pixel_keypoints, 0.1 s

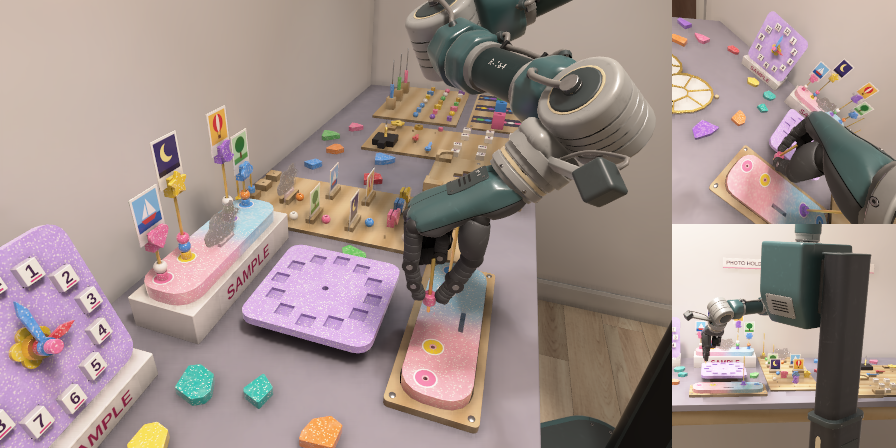R 99 69 475, -8 88 46, -98 -15 13, 2, tips 15 35 124, 16 58 126, 7 45 63, -10 42 56, -22 42 51. Base. Camera 1255, 1 -85 -52

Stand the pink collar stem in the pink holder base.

R622468468606629472589625471t501511497i502489497r500499500l500500500 B500500500
